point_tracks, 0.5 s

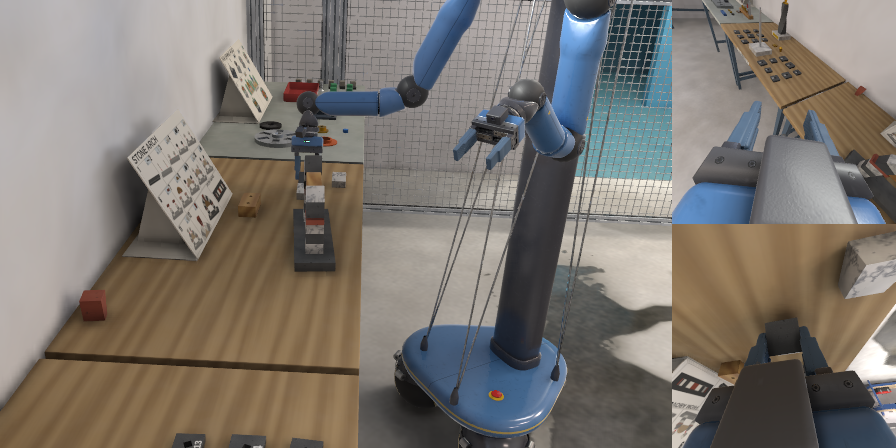R -93 -149 2041, -4 99 10, 100 4 -2, 44. L 275 -134 1300, -61 63 -49, -77 -30 57, 62. Base. Camera 796, 3 -90 -43
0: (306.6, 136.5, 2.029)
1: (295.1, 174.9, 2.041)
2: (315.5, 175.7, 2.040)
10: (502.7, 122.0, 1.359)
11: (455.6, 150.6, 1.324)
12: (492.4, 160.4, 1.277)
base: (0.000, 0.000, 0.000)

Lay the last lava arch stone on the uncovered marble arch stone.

0: (307.5, 111.6, 1.954)
1: (297.3, 151.7, 1.966)
2: (315.5, 152.4, 1.965)
10: (503.0, 122.0, 1.359)
11: (455.9, 150.5, 1.324)
12: (492.6, 160.3, 1.277)
